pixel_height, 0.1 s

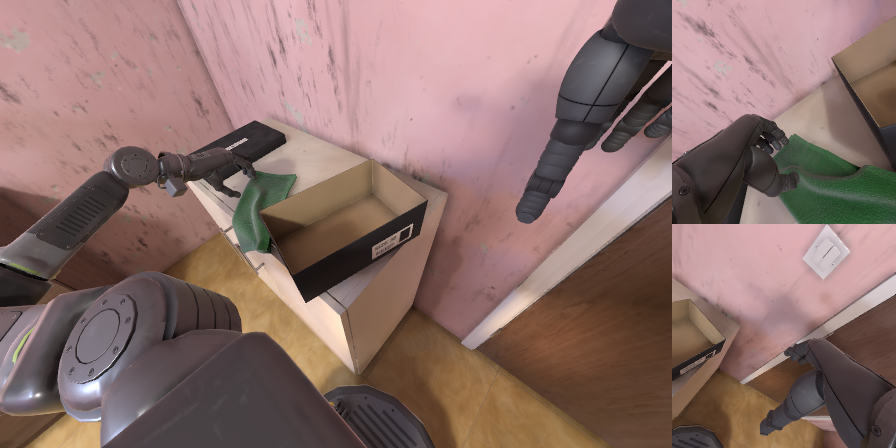R 167 140 166, 0 100 0, 68 0 73, 96, tips 15 -12 123, 21 106 124, 4 106 125, -13 107 122, -28 104 102. L -275 376 475, 23 94 25, -60 34 -72, 44, tips 15 -17 124, 21 -76 126, 4 -76 125, -13 -76 122, -28 -78 109. Camera 484, -8 76 65, 99 11 0

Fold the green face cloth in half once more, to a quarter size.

R555165344500500500500 L249175102490488510499t500500500i500500500m500500500r500500500l500500500
